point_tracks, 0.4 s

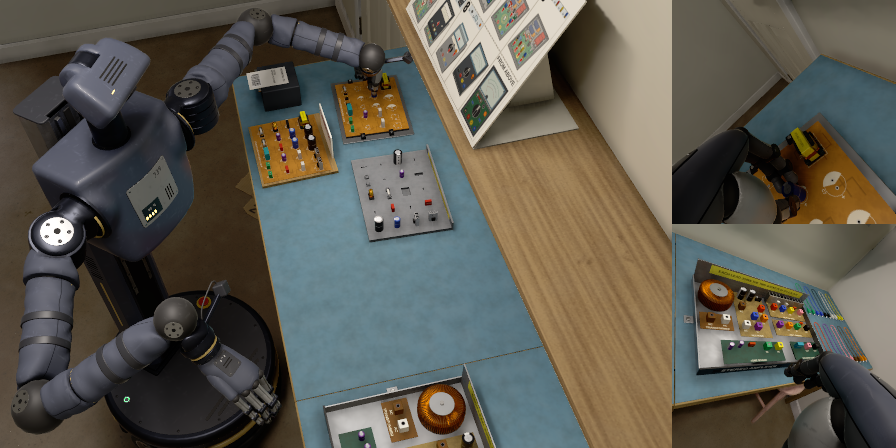R -162 311 1396, 5 64 77, 87 35 -35, 96, tips 15 -12 123, 21 106 124, 4 106 125, -13 107 122, -28 104 102. L 109 -393 2194, 5 63 78, 9 77 -63, 8, tips 15 -35 124, 24 -59 125, 6 -57 125, -10 -43 56, -22 -42 51. Base. Camera 1486, -6 -64 -77
0: (237.3, 359.0, 1.304)
1: (221.7, 378.2, 1.417)
2: (273.7, 405.2, 1.376)
3: (0.015, -0.012, 0.123)
4: (0.021, 0.106, 0.124)
5: (0.004, 0.106, 0.125)
6: (-0.013, 0.107, 0.122)
7: (-0.028, 0.104, 0.102)
10: (372.0, 54.1, 2.101)
11: (373.3, 90.5, 2.185)
12: (372.1, 84.2, 2.203)
13: (0.015, -0.035, 0.124)
14: (0.024, -0.059, 0.125)
15: (0.006, -0.057, 0.125)
16: (-0.010, -0.043, 0.056)
17: (-0.022, -0.042, 0.051)
base: (0.000, 0.000, 0.000)

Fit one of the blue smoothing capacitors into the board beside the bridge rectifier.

0: (237.2, 359.0, 1.304)
1: (221.6, 378.1, 1.417)
2: (273.6, 405.2, 1.376)
10: (372.1, 55.5, 2.104)
11: (373.2, 90.9, 2.191)
12: (372.4, 86.4, 2.204)
13: (0.015, -0.051, 0.118)
14: (0.022, -0.050, 0.122)
15: (0.005, -0.049, 0.122)
16: (-0.011, -0.042, 0.056)
